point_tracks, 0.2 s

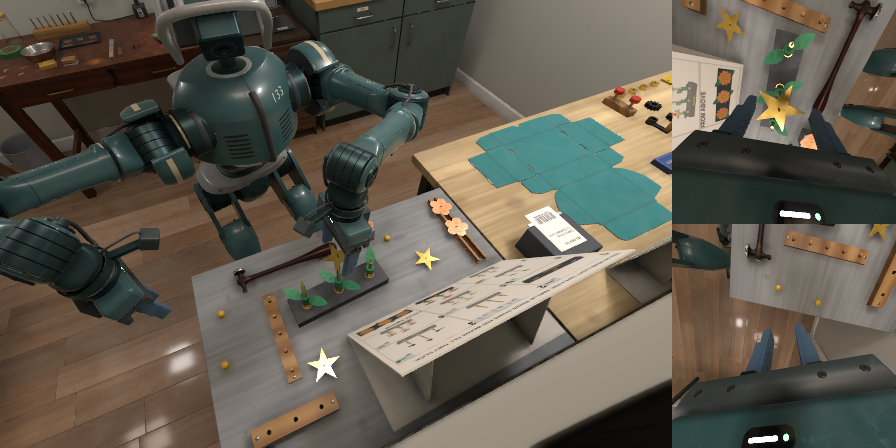R -302 133 539, 15 49 86, 75 51 -43, 30. L 3 55 624, -10 66 75, -46 -69 55, 74. Base. Camera 694, -2 -61 -79
0: (98.6, 277.4, 0.437)
1: (147.1, 293.4, 0.550)
2: (162.3, 312.0, 0.529)
10: (343.6, 208.7, 0.535)
11: (325.5, 234.3, 0.650)
12: (348.1, 270.3, 0.598)
base: (0.000, 0.000, 0.000)

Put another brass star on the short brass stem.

10: (343.6, 208.1, 0.534)
11: (325.4, 233.9, 0.649)
12: (348.0, 269.9, 0.597)
